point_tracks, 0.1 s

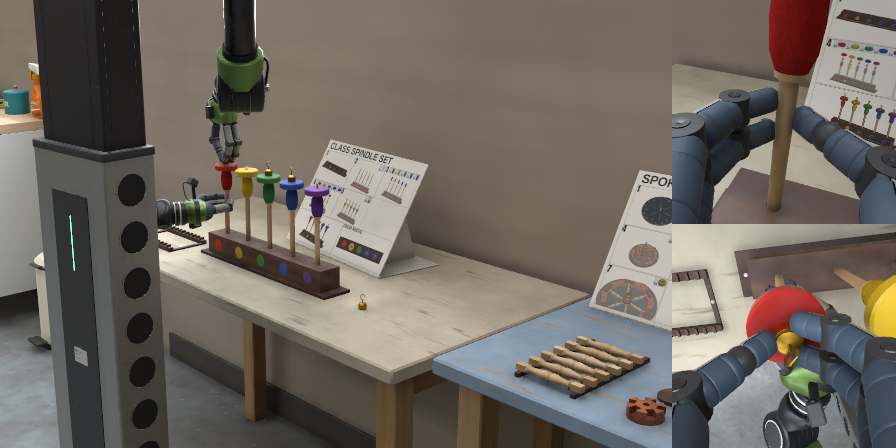R -283 -172 2443, 3 97 23, 65 15 -74, 7, tips 0 -12 144, 12 12 146, -12 11 146. L -285 -58 2468, 56 -22 80, 83 14 -54, 7, tips 0 13 145, 12 -11 146, -12 -11 146. Base. Camera 740, 0 -96 -26
0: (221.3, 108.5, 2.416)
1: (221.1, 155.1, 2.454)
2: (227.1, 156.2, 2.433)
3: (0.000, -0.012, 0.144)
4: (0.012, 0.012, 0.146)
5: (-0.012, 0.011, 0.146)
10: (192.9, 210.3, 2.372)
11: (228.4, 201.3, 2.461)
12: (220.4, 199.9, 2.476)
13: (0.000, 0.013, 0.145)
14: (0.012, -0.011, 0.146)
15: (-0.012, -0.011, 0.146)
base: (0.000, 0.000, 0.000)

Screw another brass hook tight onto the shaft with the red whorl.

0: (221.9, 108.4, 2.417)
1: (222.9, 154.9, 2.454)
2: (225.1, 156.0, 2.436)
5: (-0.012, 0.011, 0.145)
10: (195.3, 211.3, 2.368)
11: (227.3, 201.6, 2.463)
12: (221.0, 200.7, 2.473)
13: (0.000, 0.002, 0.140)
14: (0.012, -0.002, 0.142)
15: (-0.012, 0.000, 0.142)
